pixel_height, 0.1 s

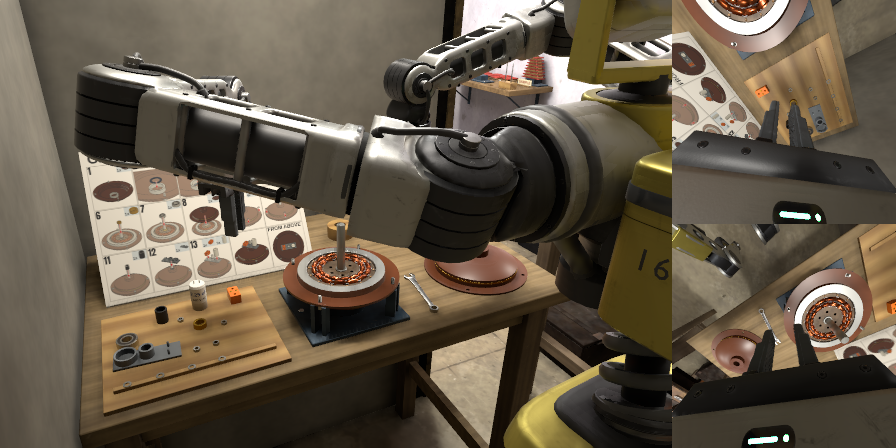R 107 331 748, 0 100 0, -99 0 -10, 28. L -170 349 741, 0 100 0, -30 0 -96, 15. Base. Camera 542, 0 42 91, 100 1 0

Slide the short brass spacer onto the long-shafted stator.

R415198226500500500500 L225241166500500500507
